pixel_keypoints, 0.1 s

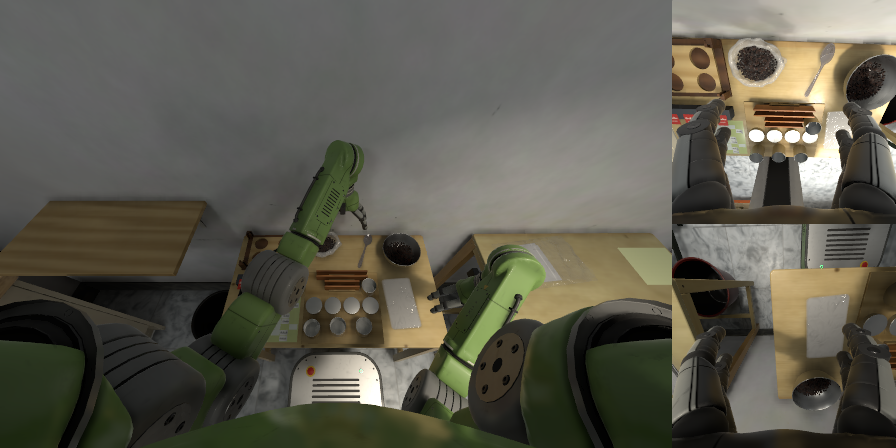R 356 233 654, 0 57 82, -100 0 0, 126, tips 18 -74 147, 18 74 147, -18 74 147, -18 -74 147. L 19 -6 732, 0 57 82, 100 0 0, 126, tips 18 74 147, 18 -74 147, -18 -74 147, -18 74 147. Base. Head 0 55. Camera 851, 0 -57 -82

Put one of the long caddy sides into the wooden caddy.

R639591511644612509594612510t500504500i500496500m500496500r500504500 L506460498526494502482499492t500496500i500504500m500504500r500496500 B500500500
